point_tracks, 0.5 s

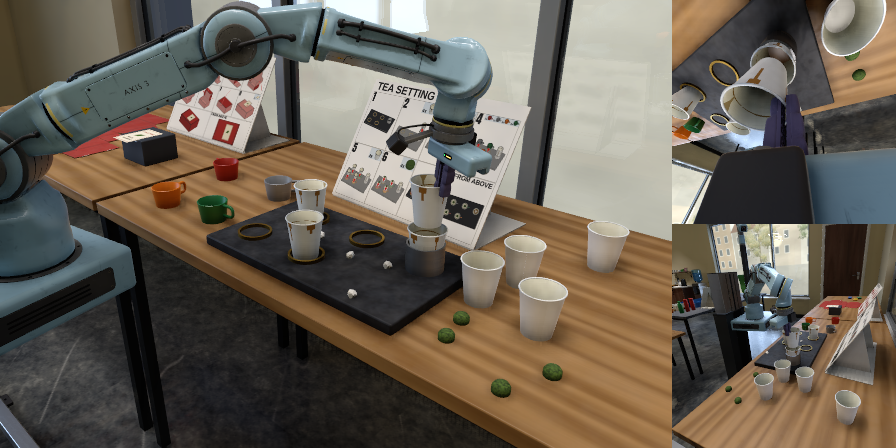R 175 -60 963, -6 86 51, 51 46 -73, 3. Base. Camera 505, -1 -91 -41
0: (452.4, 117.2, 0.902)
1: (436.5, 183.5, 0.971)
2: (445.3, 189.3, 0.954)
base: (0.000, 0.000, 0.000)

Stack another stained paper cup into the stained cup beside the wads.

0: (450.9, 151.7, 0.924)
1: (435.5, 214.5, 0.992)
2: (443.5, 220.0, 0.977)
